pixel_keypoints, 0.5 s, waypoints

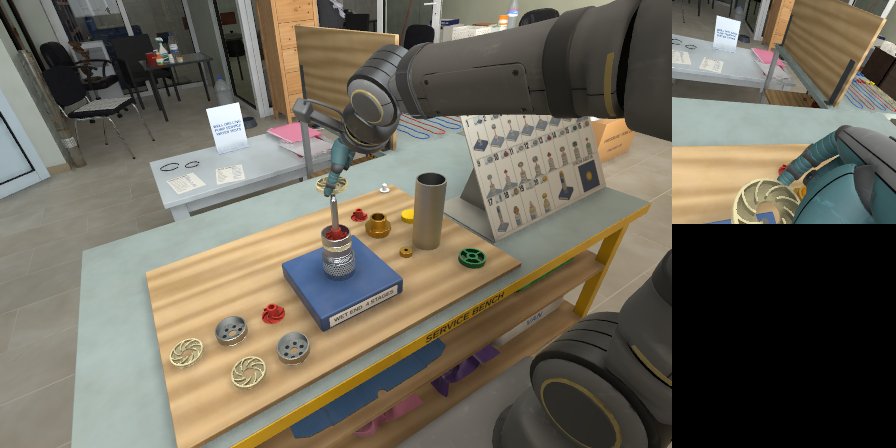R -5 -70 567, -35 73 59, 19 -56 81, 31, tips 13 8 105, 13 67 105, 5 37 53. Base. Camera 1273, -7 -83 -56

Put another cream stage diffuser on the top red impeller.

R526373542496475549500458526t500509499i500491499m500500500 B500500500
